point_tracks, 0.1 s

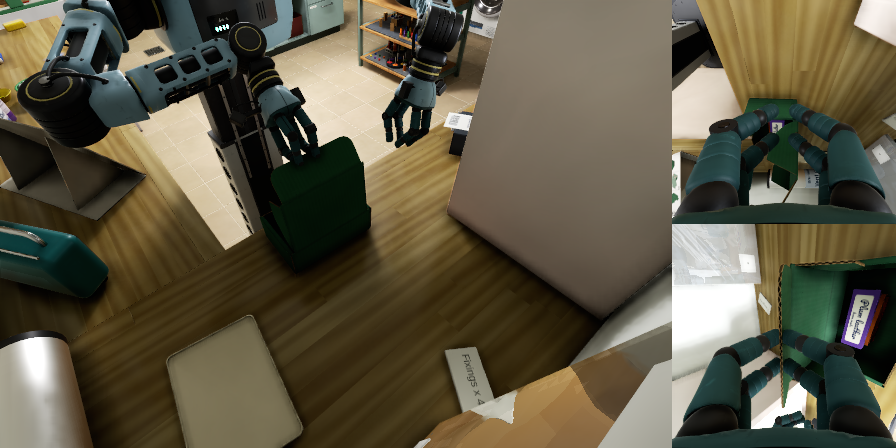R -57 -127 644, 48 87 9, -34 9 94, 0, tips 18 -8 128, 19 4 127, -19 5 127, -19 -7 129. L 145 -193 770, -23 79 57, 61 57 -55, 10, tips 19 13 131, 19 -13 131, -19 -13 131, -19 13 131. Base. Camera 656, -6 -65 -76
0: (273.0, 98.3, 0.634)
1: (306.0, 154.3, 0.635)
2: (303.4, 157.2, 0.654)
3: (0.018, -0.008, 0.128)
4: (0.019, 0.004, 0.127)
5: (-0.019, 0.005, 0.127)
6: (-0.019, -0.007, 0.129)
10: (418.9, 83.0, 0.702)
11: (403.9, 140.3, 0.762)
12: (394.5, 134.5, 0.779)
13: (0.019, 0.013, 0.131)
14: (0.019, -0.013, 0.131)
15: (-0.019, -0.013, 0.131)
16: (-0.019, 0.013, 0.131)
base: (0.000, 0.000, 0.000)

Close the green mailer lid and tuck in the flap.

0: (272.0, 105.4, 0.662)
1: (305.8, 155.2, 0.648)
2: (303.8, 159.3, 0.667)
3: (0.019, 0.013, 0.115)
4: (0.019, -0.025, 0.105)
5: (-0.019, -0.026, 0.103)
6: (-0.019, 0.029, 0.100)
10: (419.3, 83.8, 0.701)
11: (404.3, 141.1, 0.761)
12: (394.7, 135.2, 0.778)
